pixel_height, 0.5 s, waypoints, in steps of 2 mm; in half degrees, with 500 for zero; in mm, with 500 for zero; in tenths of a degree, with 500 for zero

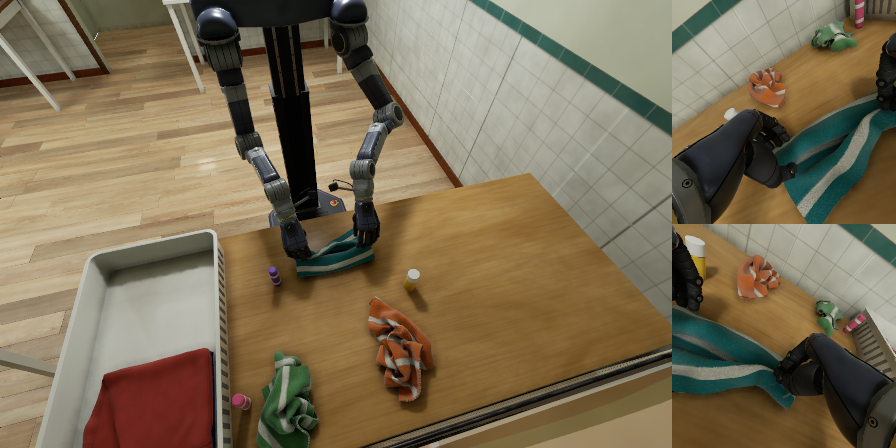R -108 876 525, 19 98 -4, 26 -9 -96, 0, tips 15 45 124, 22 51 126, 4 56 126, -12 44 119, -27 49 109. L 66 860 571, -14 98 -13, -26 9 96, 34, tips 14 -22 124, 22 -72 126, 4 -71 125, -13 -71 121, -27 -73 109. Base. Camera 1733, -1 80 59, 100 1 0

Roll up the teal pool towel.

R305247420505500502500t504528485i497483492m501490495r500500500l500501500 L354232433506500502500t501500500i500500499m500500500r500500500l500499500
